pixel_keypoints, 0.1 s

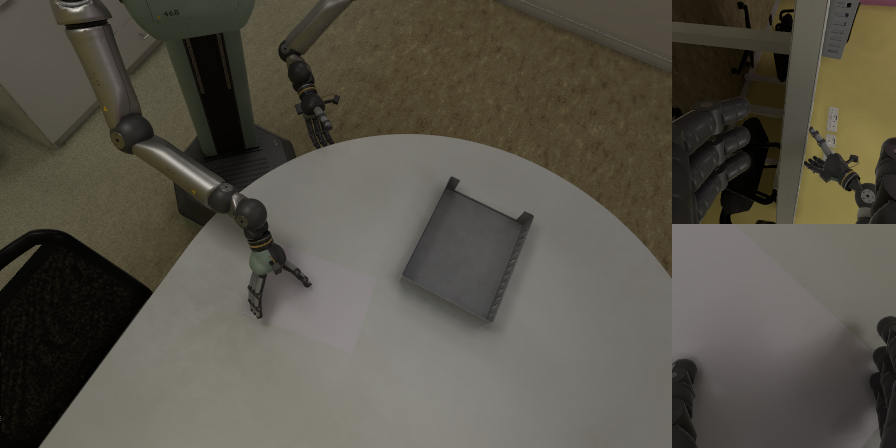R -140 183 1186, 26 88 39, -84 41 -36, 126, tips 0 -76 145, 23 74 147, 0 74 147, -23 74 147. L -34 -269 1442, 35 92 -17, 14 -23 -96, 98, tips 0 83 142, 23 -33 147, 0 -33 147, -23 -33 147. Camera 1934, 6 -41 -91

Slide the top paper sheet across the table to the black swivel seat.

R430546506469586506419625505t500500500i500500500m500500500r500500500 L475320500491357497486383503t500500500i500500500m500500500r500500500
